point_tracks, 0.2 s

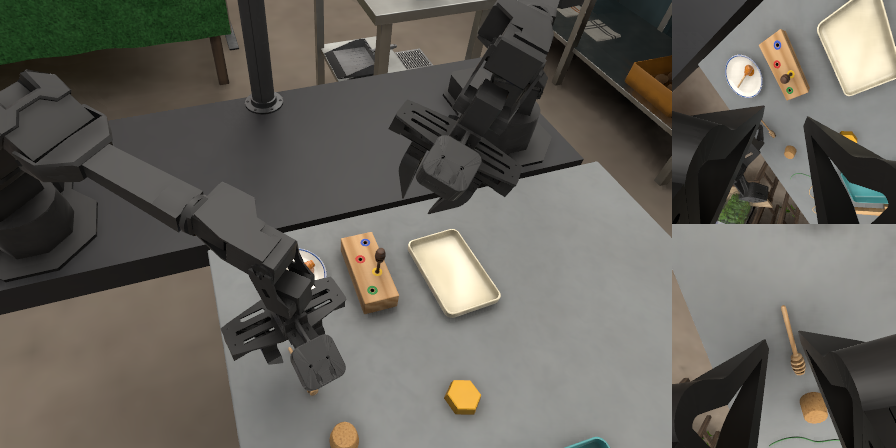R -61 175 648, 2 69 73, 87 -37 33, 28. L 105 -31 599, -32 62 72, 85 52 -7, 36. Camera 647, 1 -65 -76
0: (281.3, 301.9, 0.560)
1: (274.4, 360.0, 0.640)
2: (306.2, 343.7, 0.656)
10: (468.3, 125.9, 0.513)
11: (438.1, 210.2, 0.597)
12: (399.7, 187.2, 0.601)

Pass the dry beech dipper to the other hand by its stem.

0: (281.5, 302.4, 0.561)
1: (274.7, 360.6, 0.640)
2: (306.4, 344.3, 0.656)
10: (468.2, 125.8, 0.513)
11: (438.2, 210.2, 0.597)
12: (399.7, 187.2, 0.601)
